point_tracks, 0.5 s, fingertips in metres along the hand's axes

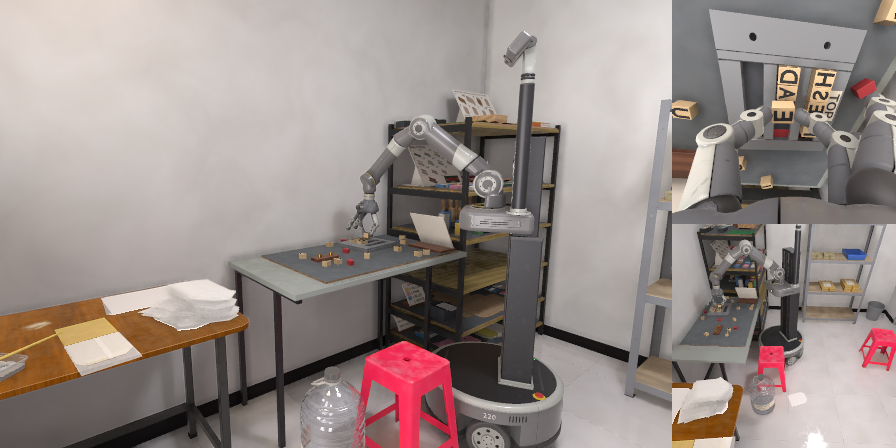R 168 38 2148, -4 98 21, -72 -17 68, 28, tips 0 -28 176, 30 109 169, 0 23 178, -30 109 169. Base. Camera 491, -1 -99 -17
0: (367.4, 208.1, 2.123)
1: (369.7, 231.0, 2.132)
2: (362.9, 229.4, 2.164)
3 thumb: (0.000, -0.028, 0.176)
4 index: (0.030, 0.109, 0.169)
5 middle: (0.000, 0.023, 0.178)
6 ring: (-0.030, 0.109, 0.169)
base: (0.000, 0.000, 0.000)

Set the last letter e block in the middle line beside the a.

0: (367.8, 209.5, 2.136)
1: (369.0, 232.0, 2.149)
2: (364.4, 230.8, 2.173)
3 thumb: (0.000, -0.024, 0.175)
5 middle: (0.000, 0.017, 0.176)
